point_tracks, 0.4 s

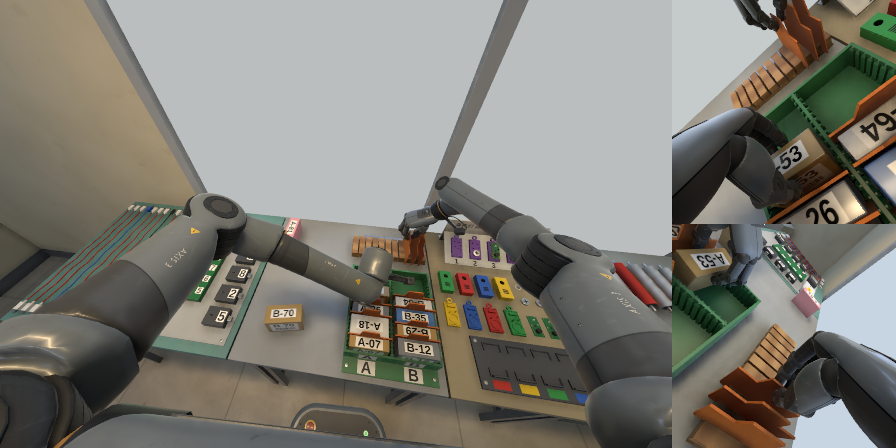R 274 44 824, 3 58 81, -99 -10 10, 3, tips 16 37 124, 24 57 125, 6 58 124, -13 41 66. L 115 213 717, -6 86 50, -14 49 -86, 40, tips 16 -17 124, 26 -73 125, 6 -73 125, -14 -43 56. Base. Camera 742, 0 -69 -73
0: (418.4, 214.9, 0.727)
1: (412.7, 235.2, 0.823)
2: (406.2, 234.6, 0.826)
3: (0.016, 0.037, 0.124)
4: (0.024, 0.057, 0.125)
5: (0.006, 0.058, 0.124)
6: (-0.013, 0.041, 0.066)
10: (376.4, 260.3, 0.657)
11: (370.8, 296.7, 0.692)
12: (370.8, 282.8, 0.743)
13: (0.016, -0.017, 0.124)
14: (0.026, -0.073, 0.125)
15: (0.006, -0.073, 0.125)
16: (-0.014, -0.043, 0.056)
base: (0.000, 0.000, 0.000)

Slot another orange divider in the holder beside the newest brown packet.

0: (419.4, 214.5, 0.726)
1: (413.1, 234.8, 0.822)
2: (407.5, 234.3, 0.824)
3: (0.018, 0.048, 0.121)
4: (0.024, 0.049, 0.124)
5: (0.006, 0.052, 0.123)
10: (377.3, 253.6, 0.641)
11: (371.5, 293.1, 0.669)
12: (371.5, 275.9, 0.733)
13: (0.017, -0.009, 0.124)
14: (0.027, -0.084, 0.125)
15: (0.006, -0.083, 0.125)
16: (-0.014, -0.042, 0.060)
